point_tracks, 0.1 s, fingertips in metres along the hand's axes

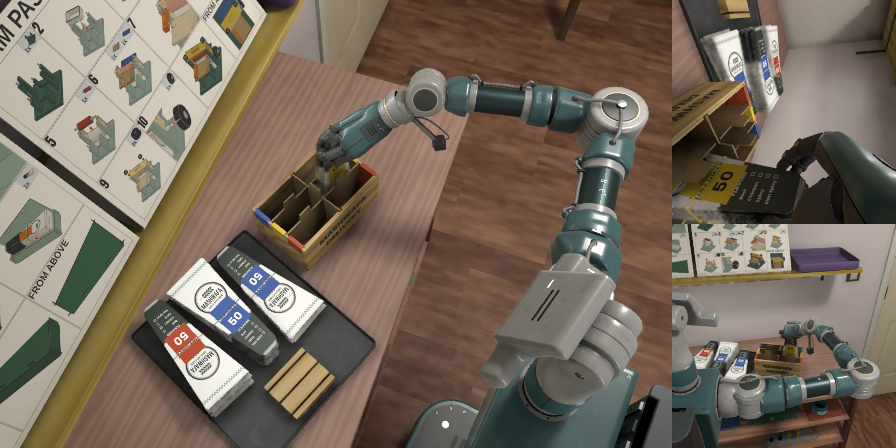R 3 -161 1299, -53 -4 84, -62 69 -36, 45, tips 14 22 124, 24 83 126, 6 81 125, -10 43 56, -22 42 51. Base. Camera 1317, -4 -45 -89
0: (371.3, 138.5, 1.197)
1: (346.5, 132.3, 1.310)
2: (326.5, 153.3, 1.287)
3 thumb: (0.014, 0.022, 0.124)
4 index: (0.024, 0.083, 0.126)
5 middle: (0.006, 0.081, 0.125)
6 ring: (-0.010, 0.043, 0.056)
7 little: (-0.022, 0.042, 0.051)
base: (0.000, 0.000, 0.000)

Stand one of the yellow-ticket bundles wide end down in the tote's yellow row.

0: (371.8, 138.7, 1.198)
1: (344.6, 134.9, 1.308)
2: (329.2, 151.0, 1.290)
3 thumb: (0.014, 0.028, 0.123)
4 index: (0.024, 0.081, 0.126)
5 middle: (0.006, 0.077, 0.125)
6 ring: (-0.010, 0.042, 0.056)
7 little: (-0.021, 0.041, 0.051)
